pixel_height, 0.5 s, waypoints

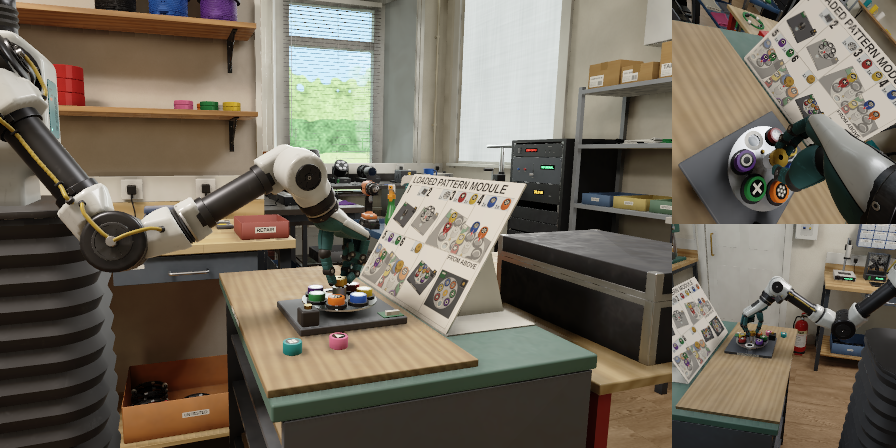R 9 227 893, 0 100 0, 74 1 67, 20, tips 14 28 124, 25 64 126, 6 62 125, -9 40 60, -21 39 54. Base. Camera 317, 0 14 99, 100 -1 0

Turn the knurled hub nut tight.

R339275090500633500485t502514496i498490497m501495498r499501497l500501497 B500500500
